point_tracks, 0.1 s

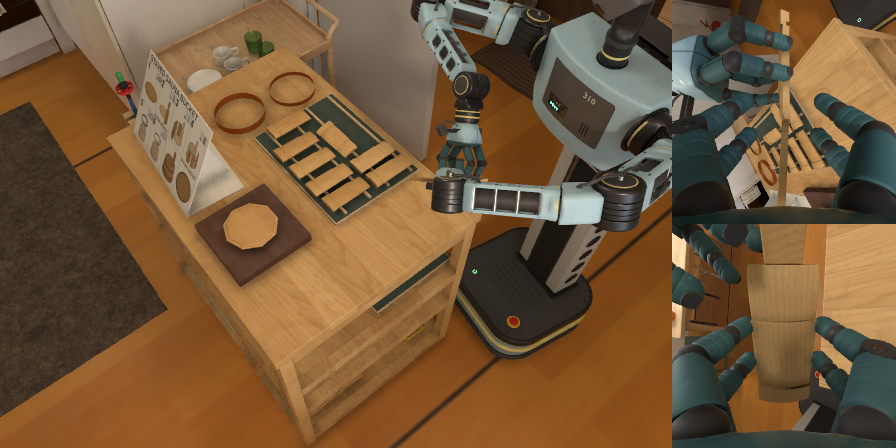R 306 -117 1400, -9 97 22, -55 -23 80, 50, tips 19 -33 131, 19 34 131, -19 34 131, -19 -34 131. L 267 -99 1329, 20 -19 96, -8 98 21, 52, tips 19 34 131, 19 -34 131, -19 -34 131, -19 34 131. Base. Camera 1328, -5 -57 -82
0: (464.5, 127.4, 1.373)
1: (468.3, 178.4, 1.372)
2: (447.8, 173.7, 1.428)
3: (0.019, -0.033, 0.131)
4: (0.019, 0.034, 0.131)
5: (-0.019, 0.034, 0.131)
6: (-0.019, -0.034, 0.131)
10: (447.8, 187.3, 1.213)
11: (446.3, 195.9, 1.336)
12: (449.9, 165.9, 1.321)
13: (0.019, 0.034, 0.131)
14: (0.019, -0.034, 0.131)
15: (-0.019, -0.034, 0.131)
16: (-0.019, 0.034, 0.131)
base: (0.000, 0.000, 0.000)

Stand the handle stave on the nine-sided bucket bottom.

0: (464.5, 127.3, 1.373)
1: (466.1, 177.7, 1.378)
2: (449.9, 174.1, 1.422)
3: (0.019, -0.030, 0.130)
4: (0.019, 0.028, 0.130)
5: (-0.019, 0.028, 0.131)
6: (-0.019, -0.029, 0.130)
10: (448.1, 184.5, 1.250)
11: (446.8, 191.5, 1.372)
12: (449.8, 166.0, 1.359)
13: (0.019, 0.029, 0.131)
14: (0.019, -0.029, 0.131)
15: (-0.019, -0.029, 0.131)
16: (-0.019, 0.029, 0.131)
